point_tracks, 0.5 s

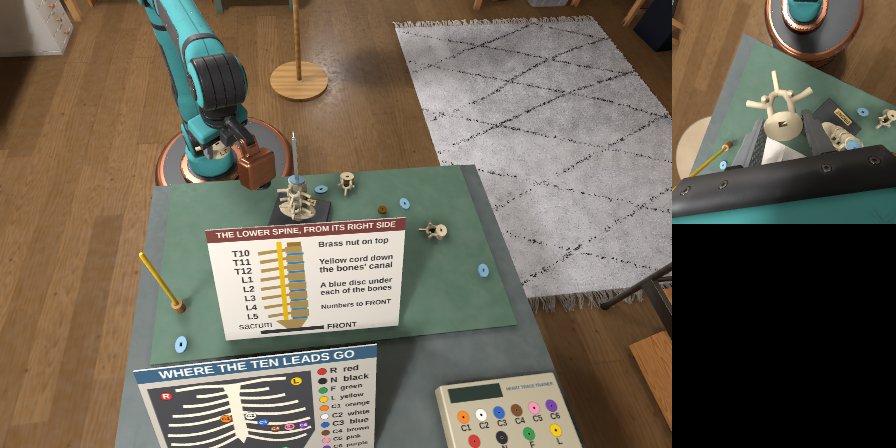R -259 -170 893, -25 33 91, 71 -58 41, 45. Base. Camera 989, 4 -53 -84
0: (217.5, 115.1, 0.783)
1: (205.7, 153.5, 0.879)
2: (230.0, 138.7, 0.906)
base: (0.000, 0.000, 0.000)

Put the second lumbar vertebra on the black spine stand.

0: (260.6, 83.2, 0.765)
1: (247.6, 138.6, 0.841)
2: (247.6, 118.0, 0.873)
